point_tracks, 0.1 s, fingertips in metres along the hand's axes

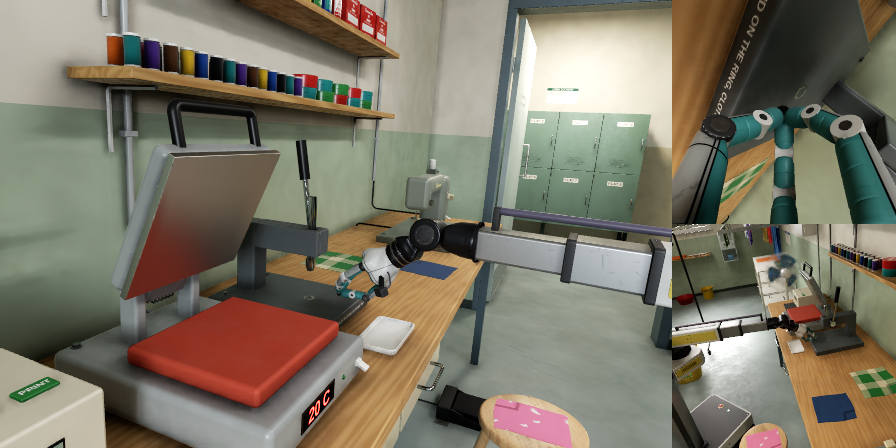R 17 152 1062, -73 53 43, -54 -83 10, 1, tips 0 -9 145, 9 5 144, -6 4 145. Camera 435, 5 -98 -20
0: (382.3, 262.7, 1.010)
1: (344.9, 291.7, 1.061)
2: (339.9, 284.0, 1.063)
3 thumb: (0.000, -0.009, 0.145)
4 index: (0.009, 0.005, 0.144)
5 middle: (-0.006, 0.004, 0.145)

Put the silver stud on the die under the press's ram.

0: (382.0, 266.3, 1.012)
1: (344.5, 294.9, 1.063)
2: (339.9, 287.6, 1.065)
3 thumb: (0.000, -0.007, 0.144)
4 index: (0.006, 0.003, 0.143)
5 middle: (-0.002, 0.002, 0.142)
